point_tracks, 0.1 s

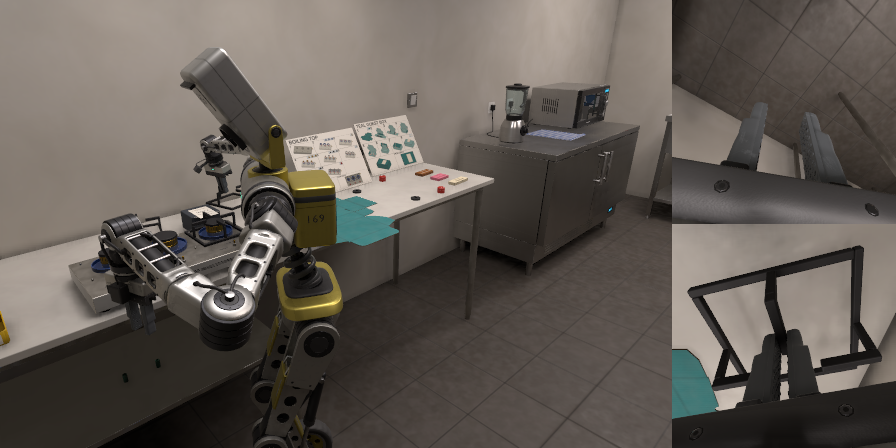R -474 -146 1963, 15 84 52, -82 -18 54, 8. L -397 209 952, 3 93 37, 88 15 -45, 30. Base. Camera 702, -3 -93 -37
0: (215.3, 163.0, 1.900)
1: (225.7, 189.1, 1.955)
2: (221.1, 188.2, 1.970)
10: (131.0, 272.7, 0.907)
11: (150.7, 327.5, 0.941)
12: (133.8, 321.4, 0.963)
base: (0.000, 0.000, 0.000)

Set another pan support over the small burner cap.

0: (210.7, 153.9, 1.859)
1: (220.6, 180.5, 1.918)
2: (217.1, 179.9, 1.928)
10: (130.9, 273.0, 0.906)
11: (150.7, 327.8, 0.940)
12: (133.8, 321.7, 0.962)
